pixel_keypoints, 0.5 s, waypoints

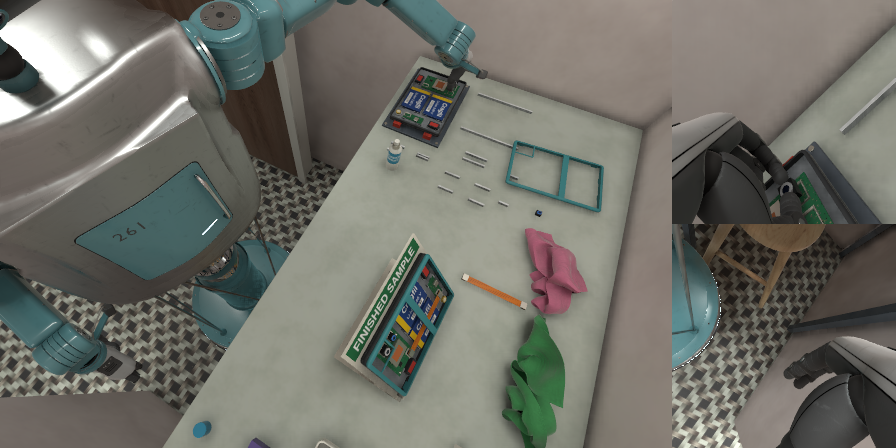R -528 316 781, -56 11 82, 59 75 30, 96, tips 15 -12 123, 21 106 124, 4 106 125. L 340 -405 933, 4 41 91, -50 80 -34, 4, tips 18 -32 107, 18 -59 109, 7 -45 63. Base. Camera 1544, -2 -44 -90

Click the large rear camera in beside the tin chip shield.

L628239508614297509616292506t500495497i501507496m500500500 B500500500
